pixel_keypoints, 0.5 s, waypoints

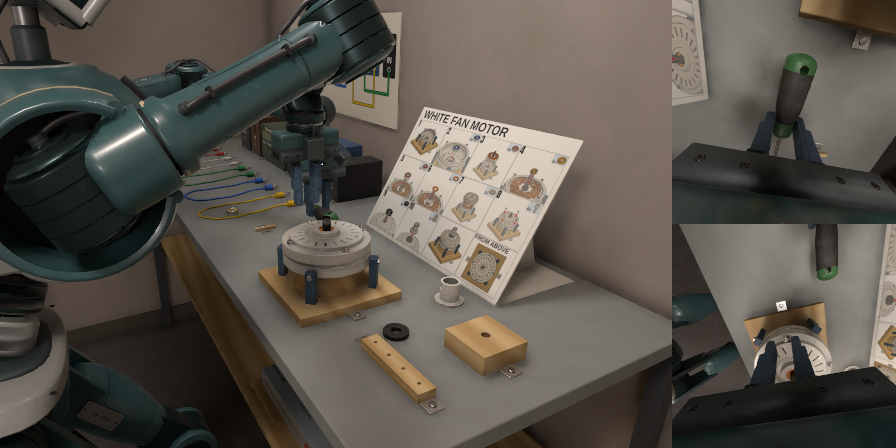R -53 -49 914, 0 93 37, 88 -18 44, 21. L -40 -32 1105, -1 93 36, -91 14 -40, 26. Base. Camera 436, 0 -93 -36

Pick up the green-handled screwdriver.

R476319409457432414487414454 L476315457474405453484402444 B500500500
